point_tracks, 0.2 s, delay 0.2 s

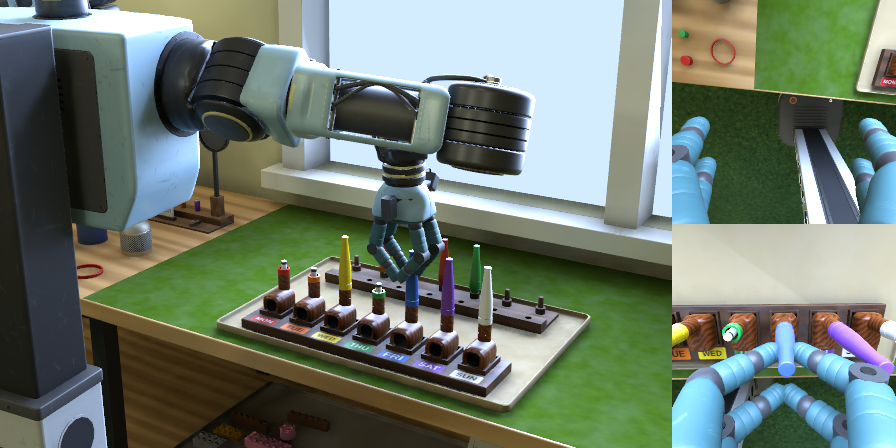R 99 66 1374, 3 94 33, 84 15 -52, 5, tips 19 -9 129, 19 12 129, -19 5 128, -19 -5 128. L -360 -153 1513, 1 94 33, 89 15 -43, 112, tips 19 66 131, 19 -66 131, -19 -66 131, -19 66 131. Base. Camera 1439, -1 -94 -33
0: (403.1, 189.5, 1.334)
1: (396.1, 267.7, 1.381)
2: (411.6, 270.9, 1.368)
3: (0.019, -0.009, 0.129)
4: (0.019, 0.012, 0.129)
5: (-0.019, 0.005, 0.128)
6: (-0.019, -0.005, 0.128)
10: (100.8, 49.7, 1.474)
11: (140.8, 130.2, 1.485)
12: (75.2, 121.8, 1.542)
13: (0.019, 0.066, 0.131)
14: (0.019, -0.066, 0.131)
15: (-0.019, -0.066, 0.131)
16: (-0.019, 0.066, 0.131)
base: (0.000, 0.000, 0.000)

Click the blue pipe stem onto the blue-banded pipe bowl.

0: (405.1, 185.5, 1.334)
1: (398.7, 264.6, 1.377)
2: (410.9, 267.2, 1.367)
3: (0.019, 0.013, 0.117)
4: (0.019, -0.024, 0.105)
5: (-0.019, -0.023, 0.107)
6: (-0.019, 0.022, 0.108)
10: (102.7, 49.4, 1.475)
11: (142.6, 130.0, 1.485)
12: (77.0, 121.5, 1.543)
